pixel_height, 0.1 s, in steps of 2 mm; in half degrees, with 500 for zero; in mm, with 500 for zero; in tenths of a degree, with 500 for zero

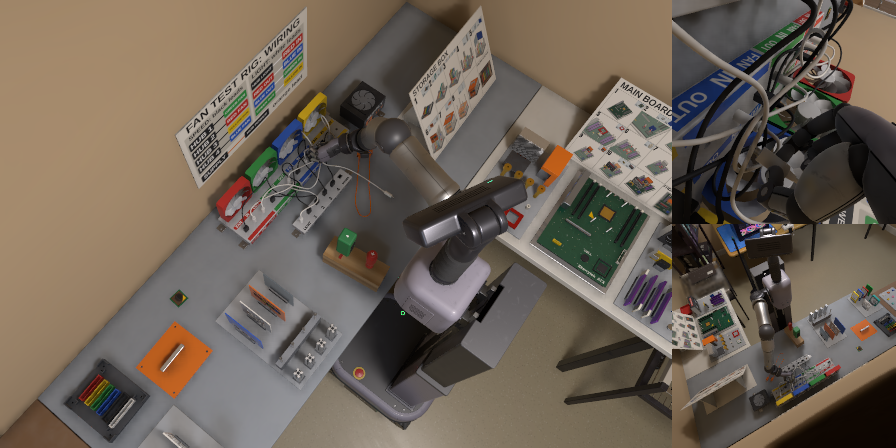R -5 1558 861, -64 53 55, -65 0 -76, 1, tips 15 29 91, 16 47 92, 5 39 52, -8 37 46. Base. Camera 2443, 4 93 36, 100 -5 0

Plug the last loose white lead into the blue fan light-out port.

R310151433500500500499t501516491i504482486m500500500r500500500 B500500500
